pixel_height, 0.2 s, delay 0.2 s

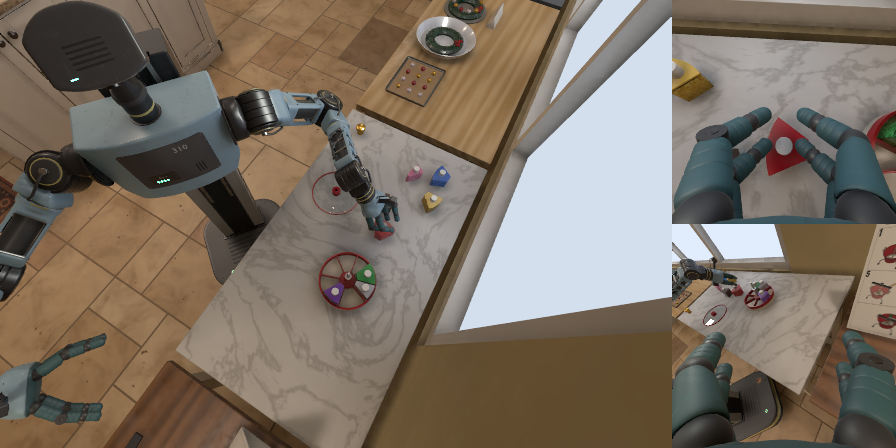R -453 647 -45, 83 53 19, 2 30 -95, 112, tips 19 -66 131, 19 66 131, -19 66 131, -19 -66 131. L 175 859 367, 58 76 -30, -46 0 -89, 24, tips 19 20 131, 19 -20 131, -19 -20 131, -19 20 131. Base. Camera 946, 1 92 39, 100 -1 0

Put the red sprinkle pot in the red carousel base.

R094375298500500500500 L387224069500500499487t500494498i500508498m500507498r500493498
